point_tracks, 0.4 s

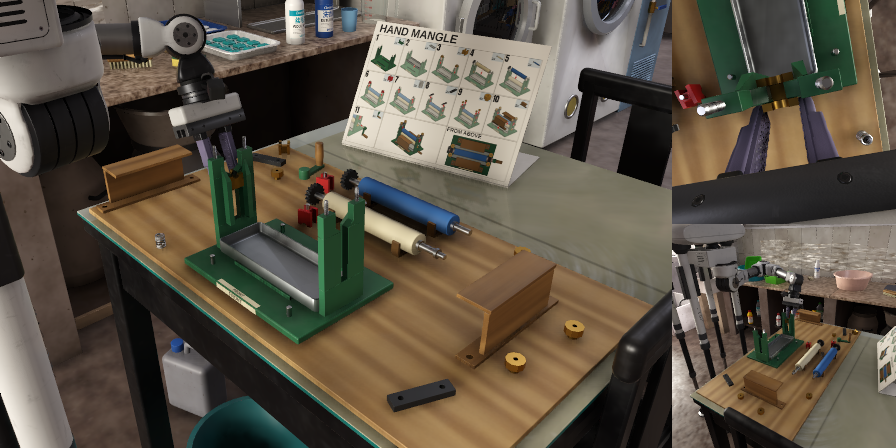R -186 -87 1093, 25 94 23, -73 34 -60, 27. Base. Camera 609, 0 -87 -49
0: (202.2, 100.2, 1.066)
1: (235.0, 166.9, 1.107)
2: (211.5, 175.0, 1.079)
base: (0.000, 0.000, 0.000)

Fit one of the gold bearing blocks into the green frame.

0: (205.3, 126.6, 1.088)
1: (230.7, 193.5, 1.121)
2: (220.8, 197.1, 1.109)
